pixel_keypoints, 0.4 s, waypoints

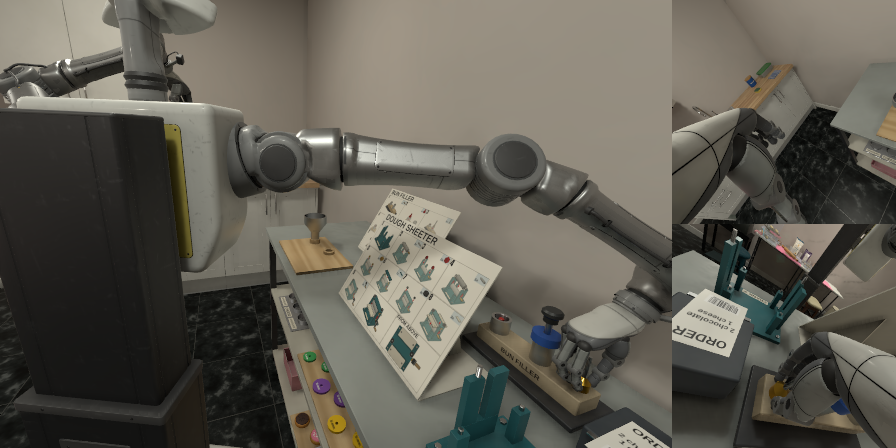R 457 288 559, -4 96 29, -100 -4 -3, 18, tips 16 34 134, 26 68 135, 6 67 135, -11 47 60. L -539 -378 1065, -4 96 29, -7 28 -96, 104, tips 9 10 133, 25 -112 135, 7 -113 135, -11 -113 131. Base. Camera 491, 4 -96 -29

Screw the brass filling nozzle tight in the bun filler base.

R765648497756730501735732492t500499500i500501500m500501500r500500500 L343283500337337500356340500 B500500500
